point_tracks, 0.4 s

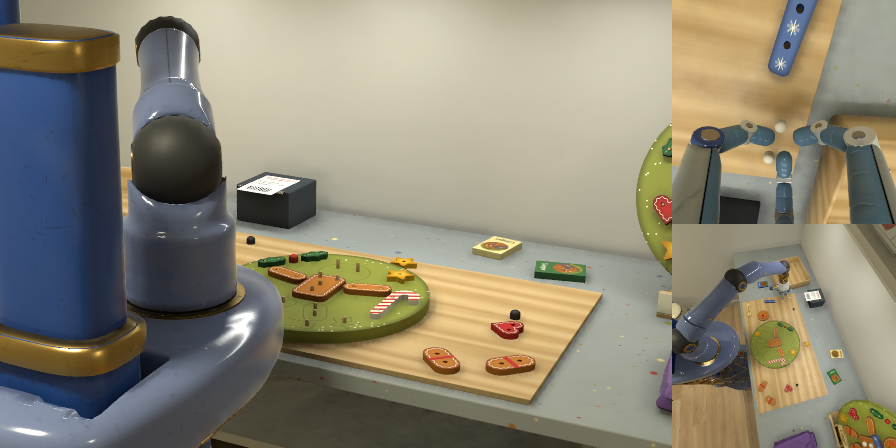R -289 3 1991, -2 95 30, -70 -22 67, 23, tips 0 -20 133, 17 10 132, -17 10 132. Base. Camera 650, 2 -95 -30
0: (173.1, 160.0, 1.955)
1: (182.2, 227.2, 1.977)
2: (167.8, 221.9, 2.006)
3: (0.000, -0.020, 0.133)
4: (0.017, 0.010, 0.132)
5: (-0.017, 0.010, 0.132)
base: (0.000, 0.000, 0.000)

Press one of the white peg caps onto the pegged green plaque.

0: (174.8, 167.9, 1.957)
1: (183.9, 235.0, 1.979)
2: (169.4, 229.4, 2.008)
